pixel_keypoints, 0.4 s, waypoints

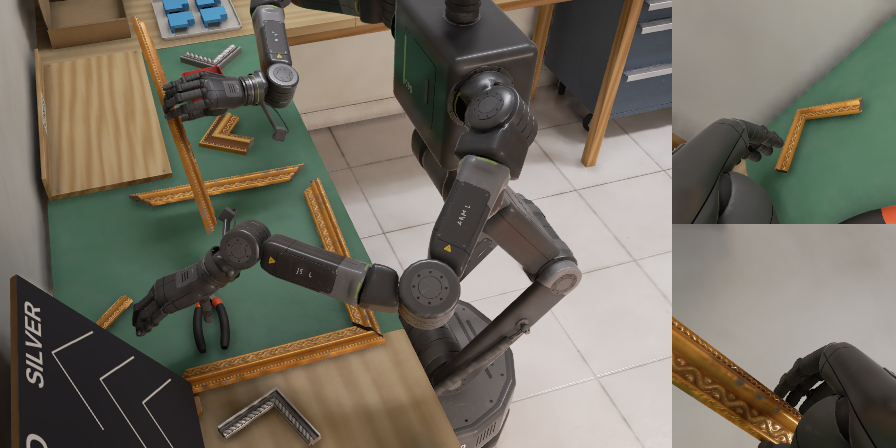R -314 -215 1506, -93 31 17, -20 -6 -98, 40, tips 15 15 124, 21 69 126, 4 70 126, -12 67 121, -28 87 110. L -284 167 1352, -18 74 64, 96 0 27, 96, tips 15 12 123, 21 -106 124, 4 -107 125, -12 -107 122, -28 -104 102. Base. Camera 1109, 0 -73 -69

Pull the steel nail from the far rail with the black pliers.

R411313506350327476349321485t502540487i499475492m500487495r501497499l500501500 L342568500t500500500m500500500l500500500 B500500500
